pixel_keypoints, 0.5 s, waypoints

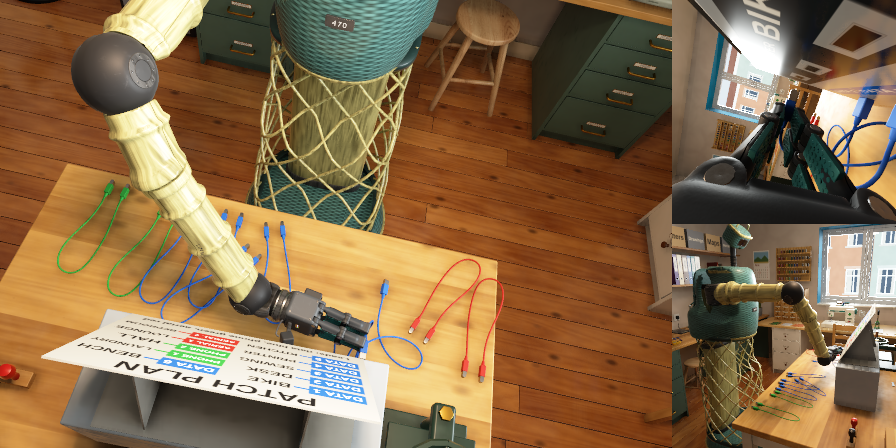R 43 219 1033, 93 35 -7, -12 49 86, 11. Base. Camera 1146, 12 -49 -86

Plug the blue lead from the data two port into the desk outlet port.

R465635498521666502520671493 B500500500
